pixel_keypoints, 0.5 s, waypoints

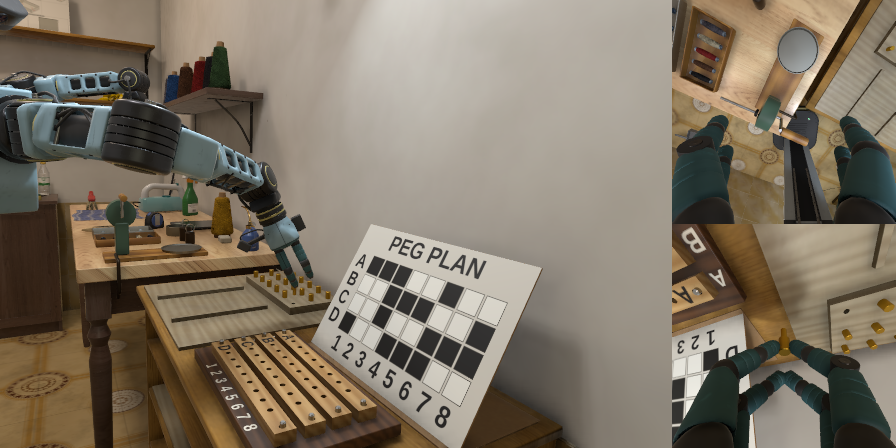R -74 111 983, 39 89 24, -21 -17 96, 7, tips 19 -11 130, 19 12 131, -19 6 128, -19 -5 128. L -573 -183 1325, -4 99 15, 84 12 -54, 112, tips 19 66 131, 19 -66 131, -19 -66 131, -19 66 131. Base. Camera 383, 4 -99 -15

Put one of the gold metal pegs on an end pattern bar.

R440522374464613357466608353t500511495i500481491m500489494r500511494 L300340500 B500500500
